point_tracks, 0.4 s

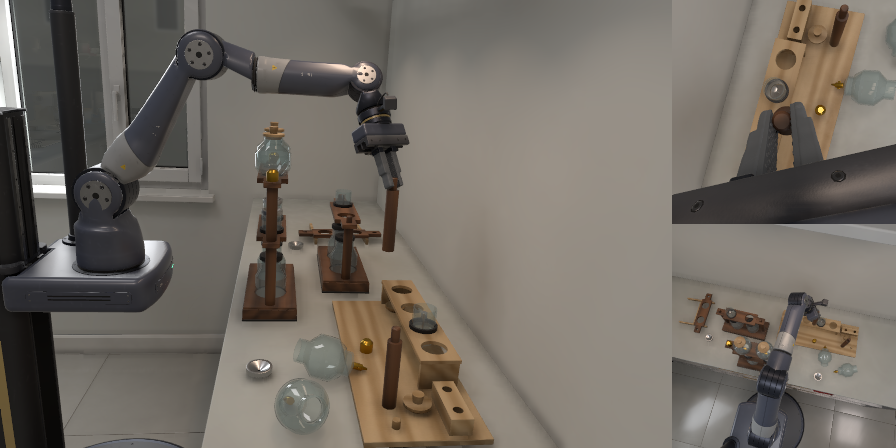R 116 -86 1050, 25 95 -16, -81 12 -58, 15. Base. Camera 1399, 5 -96 -28
0: (376.3, 126.7, 1.069)
1: (398.1, 180.3, 1.060)
2: (385.5, 181.5, 1.040)
base: (0.000, 0.000, 0.000)

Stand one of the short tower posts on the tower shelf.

0: (365.6, 120.6, 1.165)
1: (384.3, 169.9, 1.154)
2: (374.4, 170.6, 1.138)
